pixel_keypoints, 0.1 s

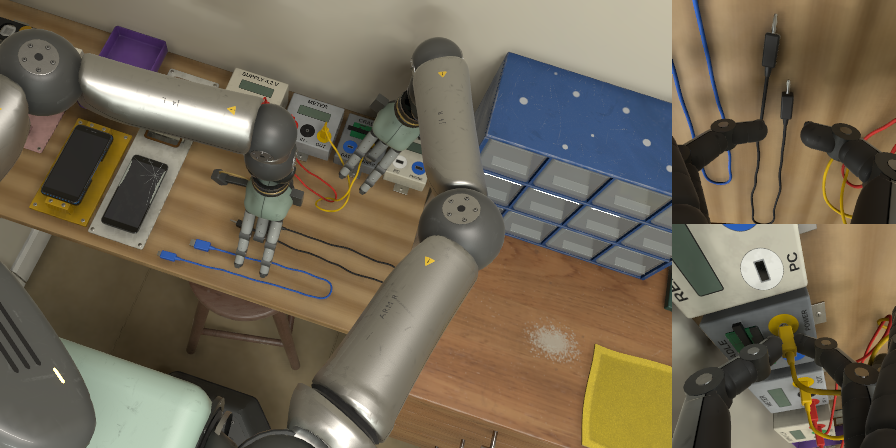R 73 -144 1215, -33 27 90, -47 78 -41, 4, tips 0 -9 142, 23 87 141, 0 13 146, -23 84 143. L -114 -12 1160, -9 38 92, 29 -87 39, 24, tips 0 22 129, 23 -100 132, 0 -20 130, -23 -103 129. Base. Camera 1126, 9 -37 -92

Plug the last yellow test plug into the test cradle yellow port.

R566344512541381509536393510t500524485i500500500m500457470r500505497 L434445500440471501430507499t500500501i500496496m500500500r500500500 B500500500
